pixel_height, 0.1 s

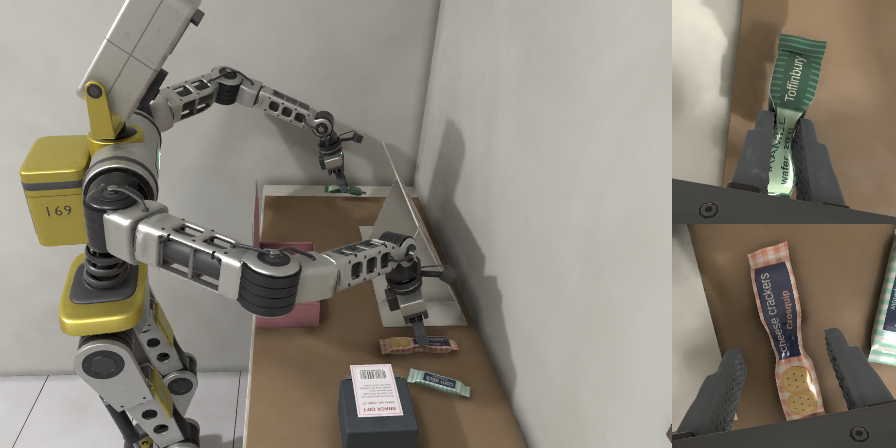R 213 741 812, 34 94 3, 8 0 -100, 59. L 65 740 1422, 34 94 0, 0 0 -100, 16. Base. Camera 808, 3 52 85, 100 -6 0

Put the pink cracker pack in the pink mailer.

R414334049500499500500 L343185068500500500499
